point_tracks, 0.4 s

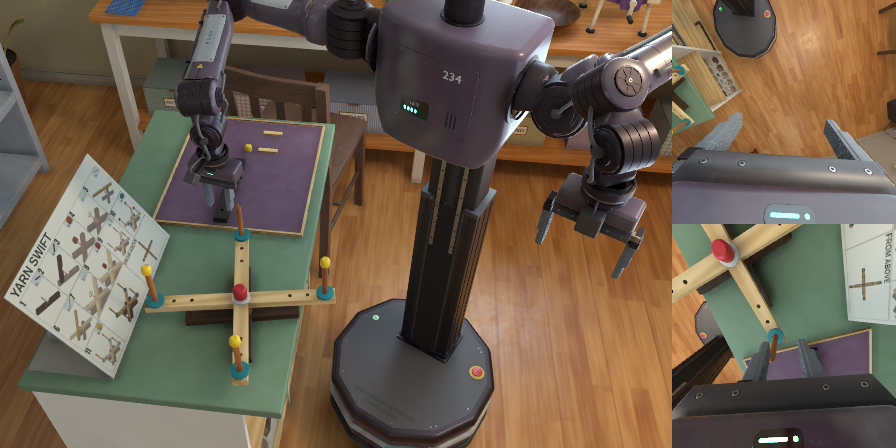R -263 -49 1505, -1 70 72, -96 -22 20, 37. L 371 42 1012, -1 69 72, 83 41 -38, 110. Base. Camera 2084, 1 -69 -72
0: (212.9, 161.0, 1.419)
1: (230.8, 204.1, 1.500)
2: (207.8, 198.8, 1.511)
10: (602.3, 194.0, 0.925)
11: (620.4, 269.4, 0.987)
12: (538.0, 232.8, 1.036)
base: (0.000, 0.000, 0.000)

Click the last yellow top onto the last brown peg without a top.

0: (216.0, 136.9, 1.498)
1: (231.3, 180.7, 1.575)
2: (212.5, 172.2, 1.595)
10: (602.2, 194.0, 0.925)
11: (620.4, 269.5, 0.987)
12: (538.0, 232.9, 1.036)
